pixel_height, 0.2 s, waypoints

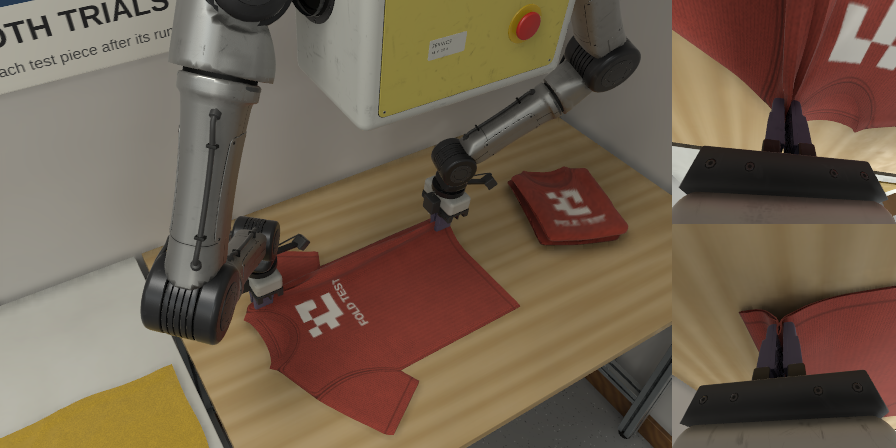R 233 951 985, -2 100 4, 50 5 -87, 4. L -141 950 770, -2 100 4, 50 5 -87, 5. Base. Camera 998, 0 70 72, 100 0 0

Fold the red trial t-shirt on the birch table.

R442208087505500503496 L259284088505500503495 B500500500
